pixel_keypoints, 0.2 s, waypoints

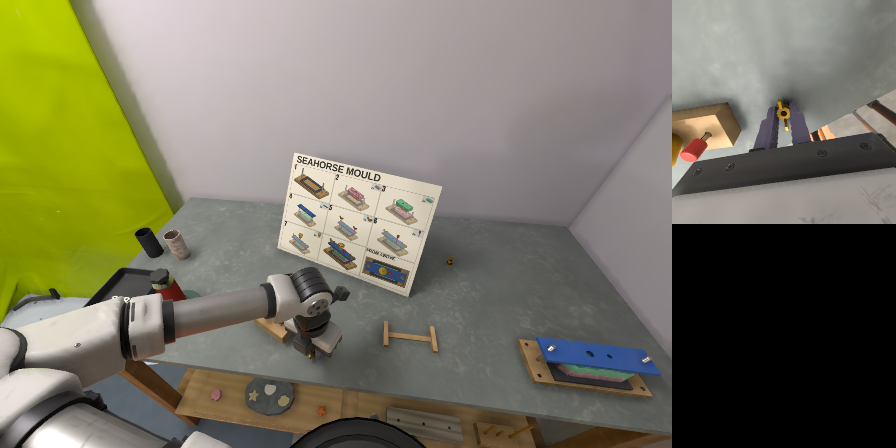R -48 283 600, -1 76 65, 86 35 -38, 17. Base. Camera 621, 0 -76 -66

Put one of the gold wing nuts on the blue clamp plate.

R476634467475674466483681477 B500500500
